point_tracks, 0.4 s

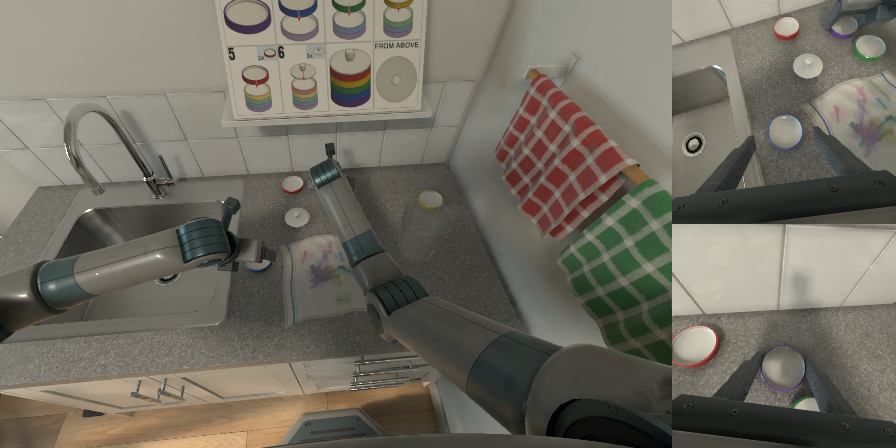R 6 -106 965, 10 2 99, 99 14 -11, 75. L -215 80 764, 4 19 98, 100 6 -5, 99. Base. Head -5 52. Camera 1632, 0 -61 -79
0: (332.6, 184.4, 0.846)
1: (322.4, 188.2, 0.970)
2: (351.4, 191.9, 0.960)
10: (233.1, 249.6, 0.646)
11: (273.6, 255.9, 0.761)
12: (227.7, 252.7, 0.767)
base: (0.000, 0.000, 0.000)
head: (-0.088, 0.909)

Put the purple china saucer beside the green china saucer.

0: (333.0, 186.0, 0.851)
1: (323.4, 189.6, 0.975)
2: (350.7, 193.1, 0.966)
10: (233.1, 249.5, 0.646)
11: (273.5, 255.8, 0.761)
12: (227.7, 252.7, 0.767)
